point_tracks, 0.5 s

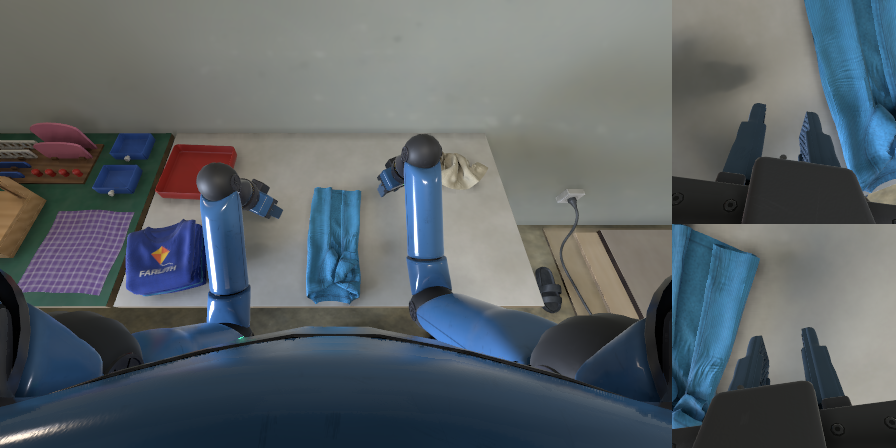R 148 -100 780, -12 20 97, 90 -39 19, 31. L -172 -38 737, 22 18 96, 88 39 -28, 32. Base. Camera 785, 0 -47 -88
0: (402.4, 171.4, 0.663)
1: (379.3, 190.9, 0.775)
2: (395.0, 184.3, 0.785)
10: (246.7, 196.5, 0.622)
11: (278.4, 212.6, 0.729)
12: (262.7, 205.3, 0.744)
base: (0.000, 0.000, 0.000)

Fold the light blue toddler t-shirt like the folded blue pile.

0: (393.2, 165.1, 0.679)
1: (374.7, 189.2, 0.789)
2: (387.8, 179.2, 0.800)
10: (265.8, 181.5, 0.646)
11: (289.5, 203.1, 0.754)
12: (276.5, 192.0, 0.768)
